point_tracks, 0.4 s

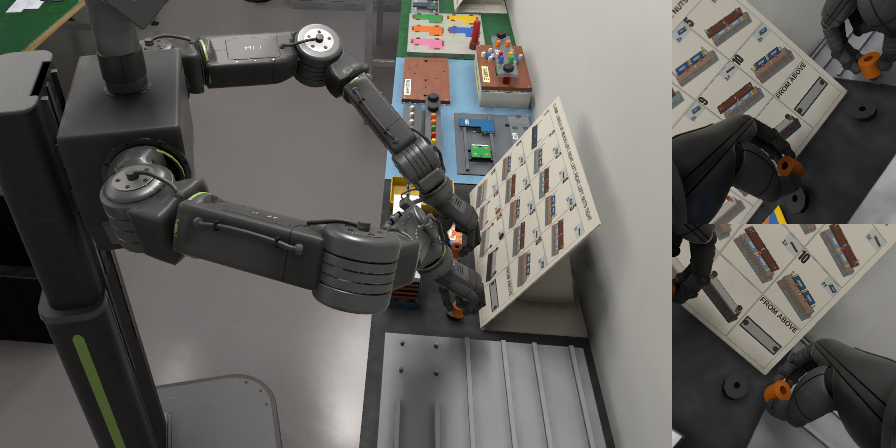R 218 147 1142, 1 78 63, 99 6 -10, 15, tips 13 25 104, 20 52 105, 5 52 105, -8 34 53, -17 33 48. L 236 48 1262, 1 77 63, -94 -21 28, 15, tips 13 -25 104, 20 -53 105, 5 -53 105, -8 -33 52, -17 -33 47. Base. Camera 899, -1 -78 -63
0: (465.7, 255.7, 1.066)
1: (448.1, 305.3, 1.144)
2: (467.9, 306.7, 1.140)
3: (0.013, 0.025, 0.104)
4: (0.020, 0.052, 0.105)
5: (0.005, 0.052, 0.105)
6: (-0.008, 0.034, 0.053)
7: (-0.017, 0.033, 0.048)
10: (462.1, 198.5, 1.186)
11: (446.5, 245.3, 1.267)
12: (464.0, 249.3, 1.257)
13: (0.013, -0.025, 0.104)
14: (0.020, -0.053, 0.105)
15: (0.005, -0.053, 0.105)
16: (-0.008, -0.033, 0.052)
17: (-0.017, -0.033, 0.047)
base: (0.000, 0.000, 0.000)

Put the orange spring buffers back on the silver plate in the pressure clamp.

0: (447.4, 203.2, 1.035)
1: (434.6, 258.1, 1.112)
2: (446.4, 258.9, 1.110)
3: (0.014, 0.036, 0.100)
4: (0.019, 0.046, 0.103)
5: (0.005, 0.046, 0.103)
6: (-0.008, 0.034, 0.049)
7: (-0.017, 0.033, 0.045)
10: (450.8, 146.3, 1.165)
11: (439.0, 198.4, 1.243)
12: (449.6, 200.2, 1.239)
13: (0.014, -0.035, 0.101)
14: (0.020, -0.047, 0.104)
15: (0.004, -0.048, 0.103)
16: (-0.008, -0.033, 0.049)
17: (-0.017, -0.033, 0.044)
